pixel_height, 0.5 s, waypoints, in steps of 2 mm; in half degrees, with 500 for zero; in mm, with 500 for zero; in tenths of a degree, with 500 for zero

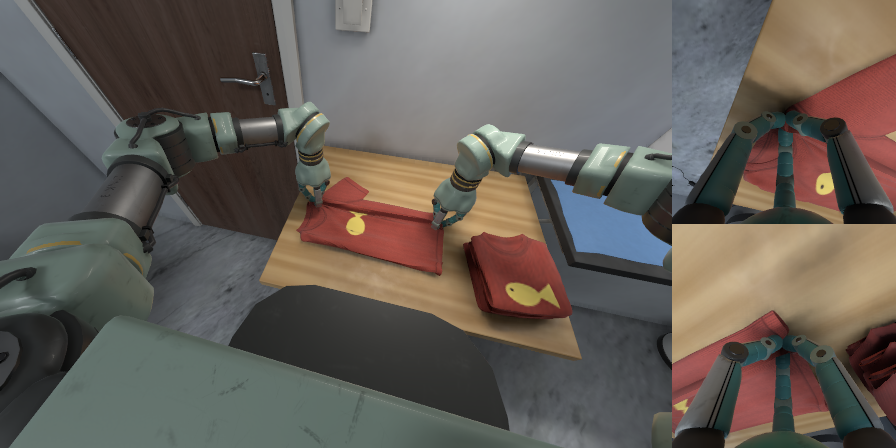R 285 534 398, -1 100 0, 28 0 -96, 3, tips 0 -10 146, 5 3 148, -11 4 147. L -61 534 484, 0 100 0, 69 0 72, 3, tips 0 11 146, 5 -3 147, -12 -4 146. Base. Camera 1350, 0 81 59, 100 0 0

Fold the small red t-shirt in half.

R438222407500500500537t500529480i463479462m535481469 L315199406500500500533t500471481i466520464m534517471 B500500500
